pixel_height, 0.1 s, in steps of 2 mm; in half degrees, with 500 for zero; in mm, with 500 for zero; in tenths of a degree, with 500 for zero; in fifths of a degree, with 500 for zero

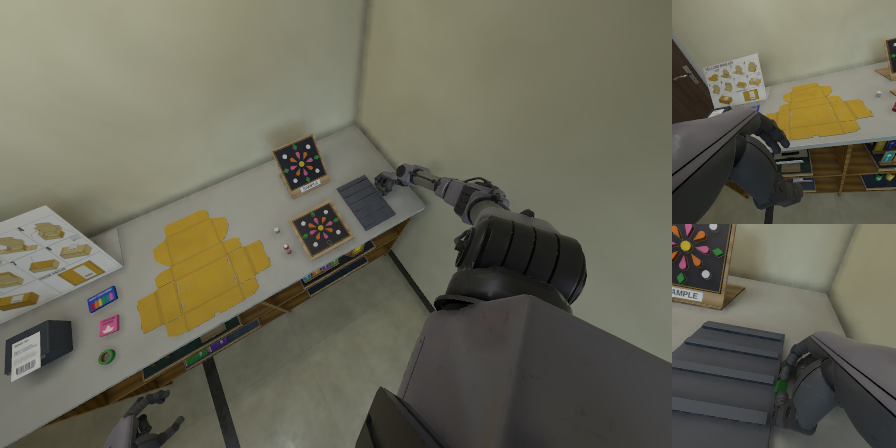R 199 879 589, -37 91 -20, -32 8 94, 5, tips 16 30 109, 22 57 110, 5 43 74, -11 40 66, -27 37 59. L -383 647 -166, 23 94 26, 76 -1 -64, 50, tips 15 -14 124, 23 -79 125, 5 -79 125, -11 -41 66, -27 -38 59. Base. Head -60 65. Camera 1660, 0 90 43, 100 0 0

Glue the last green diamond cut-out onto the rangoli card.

R378189390500500500497t500502500i500498500m500500500r500500500l499500500 Lt500500500i500501500m500499500r500500499l500500500 B500500500
